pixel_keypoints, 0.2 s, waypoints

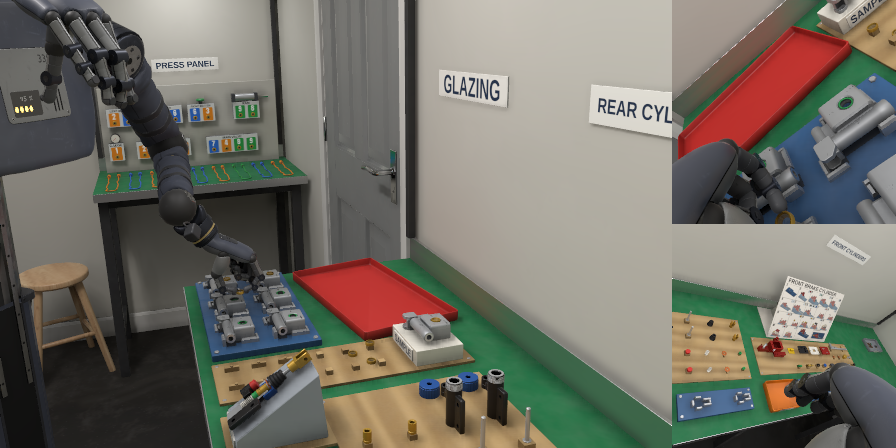R -278 -145 747, 3 96 27, 90 9 -43, 96, tips 15 -12 123, 21 106 124, 4 106 125, -13 107 122, -28 104 102. L -196 145 1382, 6 96 28, -96 13 -25, 5, tips 18 -32 107, 18 -59 109, 6 -45 65, -10 -42 58, -22 -41 52. Base. Camera 566, -3 -96 -27

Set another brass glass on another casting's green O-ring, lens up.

R236139500 L393525513395607514404605513t500499499i501504498m500501501r500500501l501501501 B500500500
